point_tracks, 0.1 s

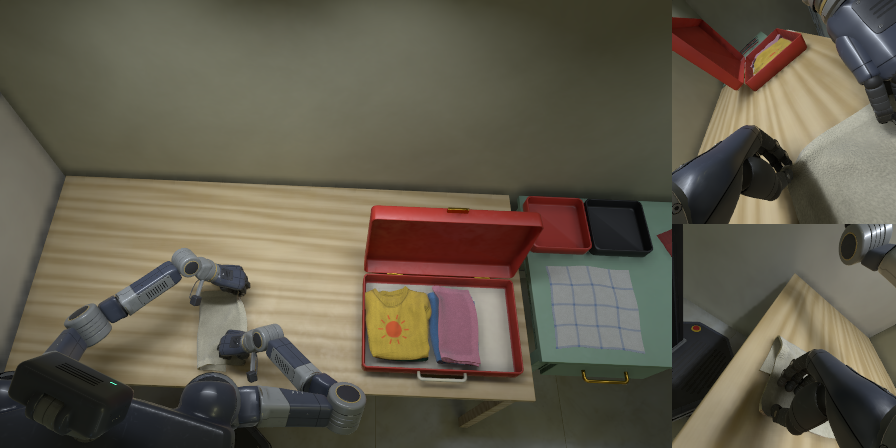R -303 401 1643, -3 46 89, -99 -12 3, 26, tips 14 27 124, 21 67 125, 4 67 125, -13 68 122, -28 70 109. L -315 217 1714, -2 46 89, -100 1 -3, 0, tips 15 -43 122, 20 -58 125, 4 -55 124, -13 -52 121, -28 -53 109. Base. Camera 2450, 3 -46 -89
0: (229.3, 344.9, 1.537)
1: (242.4, 356.3, 1.642)
2: (227.6, 354.3, 1.644)
3: (0.014, 0.027, 0.124)
4: (0.021, 0.067, 0.125)
5: (0.004, 0.067, 0.125)
6: (-0.013, 0.068, 0.122)
7: (-0.028, 0.070, 0.109)
10: (229.9, 277.4, 1.608)
11: (232.4, 291.4, 1.714)
12: (238.7, 291.4, 1.714)
13: (0.015, -0.043, 0.122)
14: (0.020, -0.058, 0.125)
15: (0.004, -0.055, 0.124)
16: (-0.013, -0.052, 0.121)
17: (-0.028, -0.053, 0.109)
base: (0.000, 0.000, 0.000)

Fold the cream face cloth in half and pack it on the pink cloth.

0: (229.4, 345.2, 1.538)
1: (242.6, 356.5, 1.644)
2: (227.7, 354.5, 1.646)
3: (0.015, 0.027, 0.124)
10: (229.9, 277.4, 1.608)
11: (232.4, 291.4, 1.714)
12: (238.8, 291.4, 1.714)
13: (0.019, -0.068, 0.109)
14: (0.020, -0.039, 0.117)
15: (0.005, -0.050, 0.122)
